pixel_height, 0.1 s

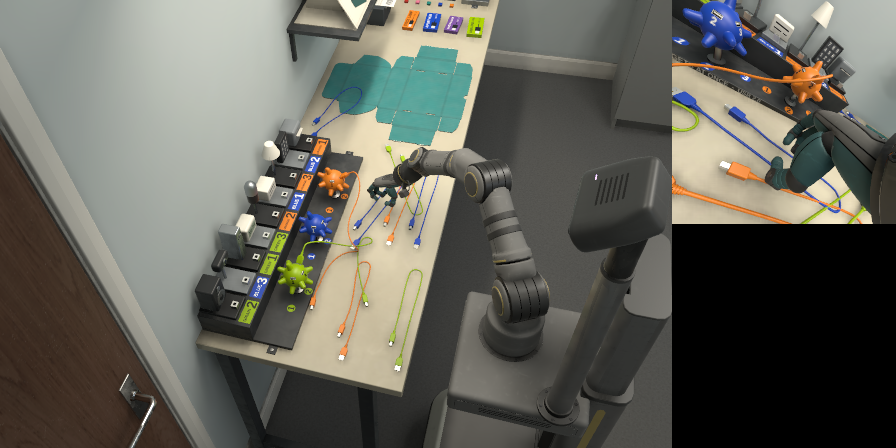R 35 1456 1287, -10 98 -14, -83 0 56, 12, tips 15 22 91, 14 57 91, 5 36 63. Base. Camera 1491, -5 77 64, 100 7 0

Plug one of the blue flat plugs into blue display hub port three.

R381204029500501500500t500500500i500500500m500500500 B500500500
